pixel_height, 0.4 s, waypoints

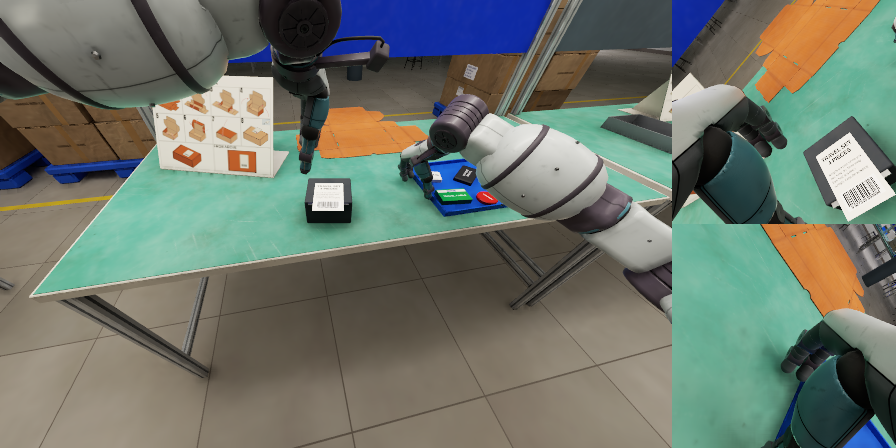R 250 397 579, 29 96 7, -34 3 94, 88, tips 22 4 153, 30 112 155, 6 113 155. L -57 215 433, -17 99 -1, -1 -2 -100, 88, tips 22 -4 153, 30 -112 155, 6 -113 154. Base. Head -11 45. Camera 426, 0 70 71, 100 0 0

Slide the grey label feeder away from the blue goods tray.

R436182025500501501475t501518500i500488500m500491500 L340159171499514511473t500488500i500509500m500508500 B500500500
